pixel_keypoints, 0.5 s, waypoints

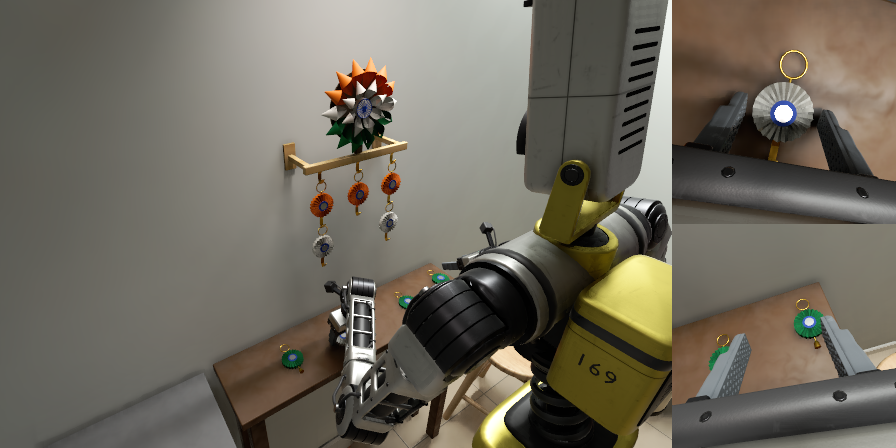R 350 111 1122, -37 14 92, 89 -24 39, 68. L 23 299 1047, -16 68 71, 83 -29 47, 68. Camera 801, -1 -87 -50

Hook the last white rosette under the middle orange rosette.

L516629500518654497497671504
